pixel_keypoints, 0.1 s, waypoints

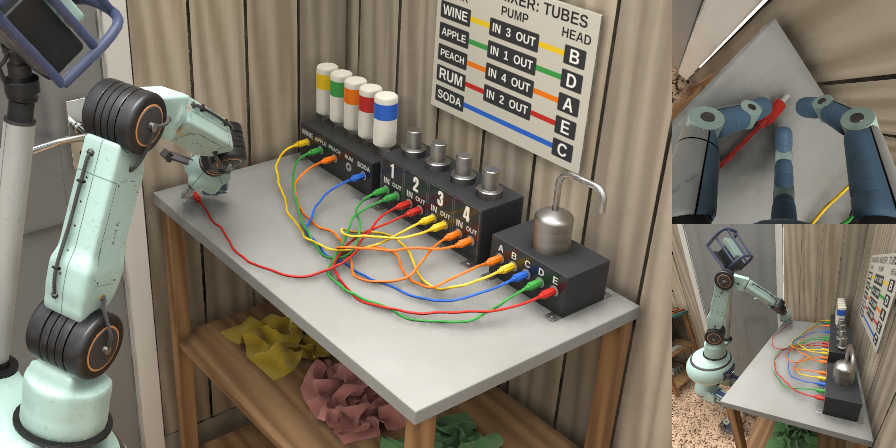R -295 -79 2102, -34 28 90, 63 -64 44, 26, tips 0 -21 147, 18 11 146, -19 11 146. Base. Camera 975, 1 -88 -48

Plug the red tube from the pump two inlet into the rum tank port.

R374419503353458502369435503t500500499i500500500m500500500 B500500500
